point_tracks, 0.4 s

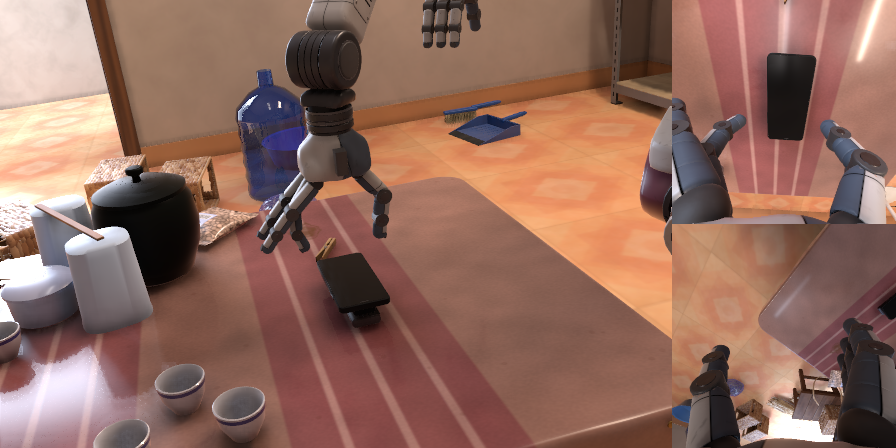R 205 -326 1135, 11 91 40, -52 39 -76, 126, tips 0 -75 145, 23 74 147, 0 74 147, -23 74 147. L 7 13 918, 10 91 39, 97 -17 16, 87, tips 0 53 145, 23 -103 129, 0 -52 146, -23 -103 129. Camera 901, -11 -91 -40
0: (454.5, -48.3, 1.087)
1: (473.7, 21.1, 1.190)
2: (440.1, 36.5, 1.080)
3: (0.000, -0.075, 0.145)
4: (0.023, 0.074, 0.147)
5: (0.000, 0.074, 0.147)
6: (-0.023, 0.074, 0.147)
10: (331.9, 148.0, 0.871)
11: (378.7, 226.1, 0.926)
12: (301.6, 239.8, 0.909)
13: (0.000, 0.053, 0.145)
14: (0.023, -0.103, 0.129)
15: (0.000, -0.052, 0.146)
16: (-0.023, -0.103, 0.129)

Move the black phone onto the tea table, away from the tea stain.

0: (454.6, -48.1, 1.088)
1: (473.8, 21.2, 1.190)
2: (440.1, 36.6, 1.080)
10: (332.5, 148.1, 0.870)
11: (380.3, 226.1, 0.927)
12: (300.2, 240.2, 0.908)
13: (0.000, 0.057, 0.146)
14: (0.023, -0.099, 0.133)
15: (0.000, -0.055, 0.147)
16: (-0.023, -0.099, 0.133)
